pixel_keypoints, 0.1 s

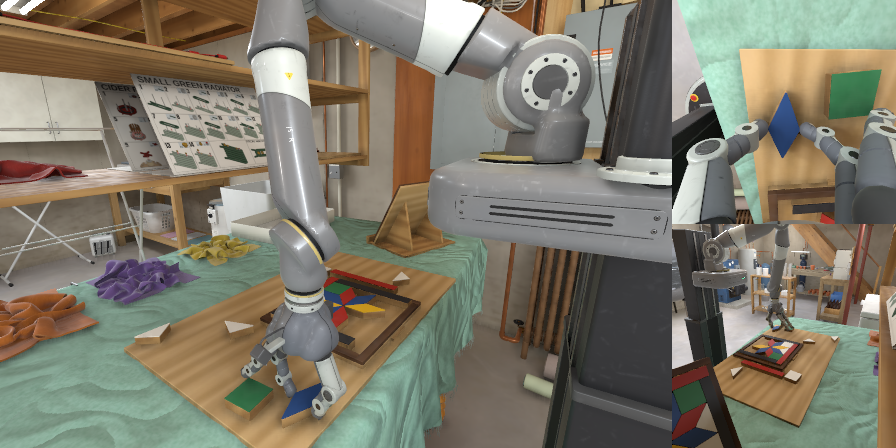R -54 289 573, -3 96 29, -78 -21 59, 42, tips 0 -34 176, 30 115 165, 0 32 178, -30 117 163. Base. Camera 1259, -2 -97 -26

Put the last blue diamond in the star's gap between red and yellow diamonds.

R467653495480758497456732492t500501500i500505495m500497499r500498501 B500500500
